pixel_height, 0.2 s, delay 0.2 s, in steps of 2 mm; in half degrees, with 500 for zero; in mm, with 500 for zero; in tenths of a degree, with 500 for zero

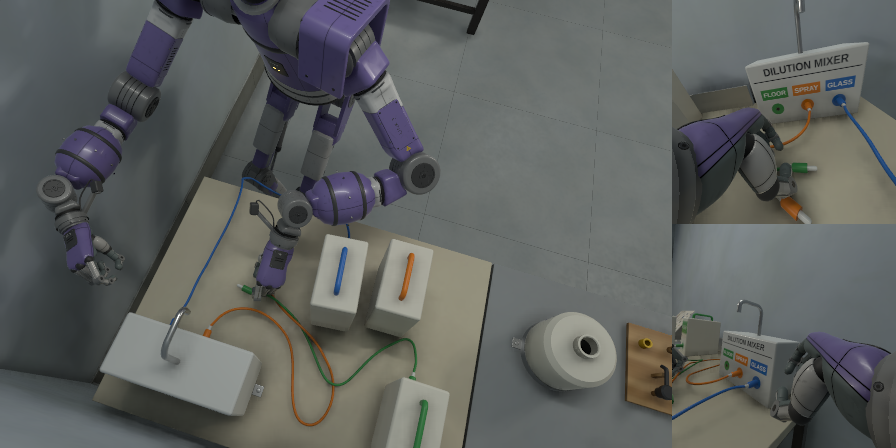R -423 940 285, 60 69 -40, 7 -55 -83, 12, tips 18 28 106, 18 66 107, 7 43 74, -10 40 66. L -138 1014 293, -41 90 -12, 1 14 99, 12, tips 18 -28 106, 17 -66 108, 7 -43 74, -10 -40 66. Base. Camera 1840, 5 91 41, 100 -5 0

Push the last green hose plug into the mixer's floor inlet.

R119275450500500500501t500500500i500499500m500500500r500500500 L248290396499502500500t500500500i500500500m499500500r500500500 B500500500
